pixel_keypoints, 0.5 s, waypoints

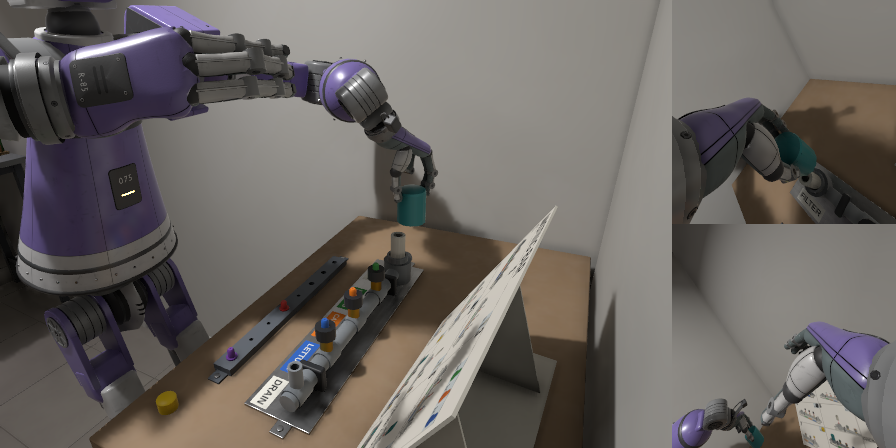R -99 -137 404, 52 -15 84, 83 -13 -54, 96, tips 15 -12 123, 21 106 124, 4 106 125, -13 107 122. L 150 -64 844, 5 91 42, -84 26 -47, 50, tips 15 -13 124, 24 -77 125, 7 -77 126, -10 -42 57. Base. Camera 1356, -4 -91 -42

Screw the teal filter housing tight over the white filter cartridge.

R273249500355310500441253500 L564406536551494542574486527t501488499i499506499m500506499r500499499 B500500500
